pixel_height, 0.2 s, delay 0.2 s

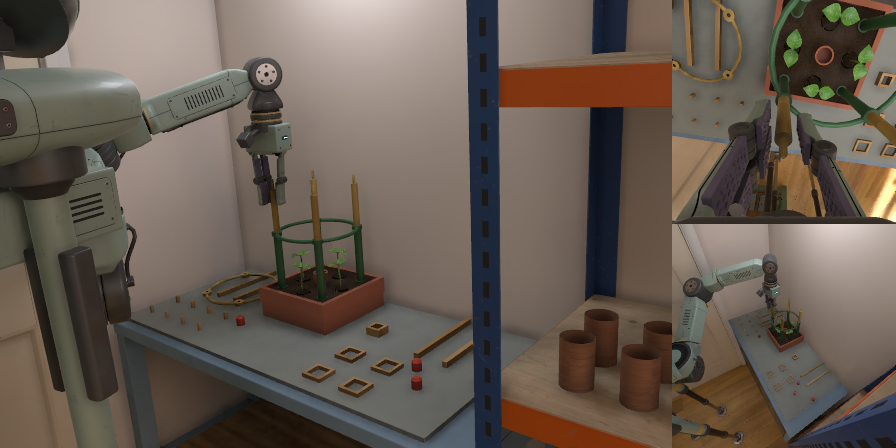R -150 270 1298, 0 100 0, 85 0 -53, 24. Base. Camera 543, -2 25 97, 100 7 0

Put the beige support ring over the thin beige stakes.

R277176308500501500500 B500500500
